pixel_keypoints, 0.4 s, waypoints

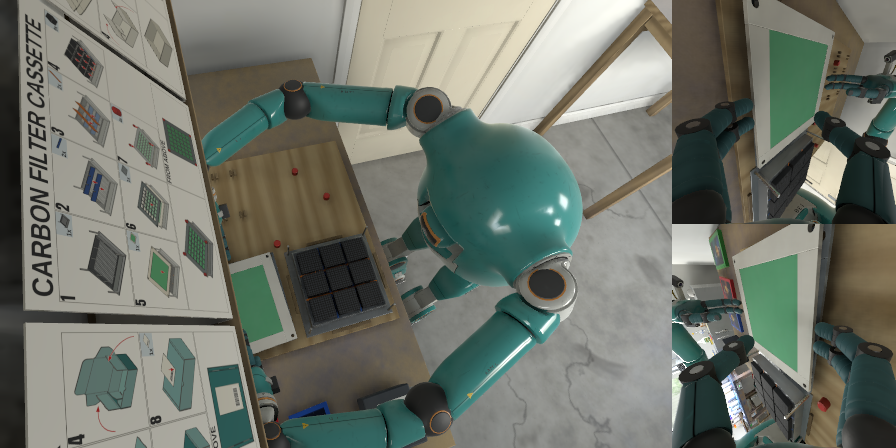R -267 89 948, 20 93 32, -31 -25 92, 67, tips 0 -42 146, 12 42 147, -12 41 147. L -192 275 874, -34 -41 85, -13 -87 -48, 67, tips 0 43 145, 12 -42 147, -12 -42 147. Base. Camera 1004, 11 -41 -91

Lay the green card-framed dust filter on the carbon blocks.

R374492499390572496387552503t500500500i500500500m500500500 L419742508406660509414700505t500500500i500500500m500500500 B500500500
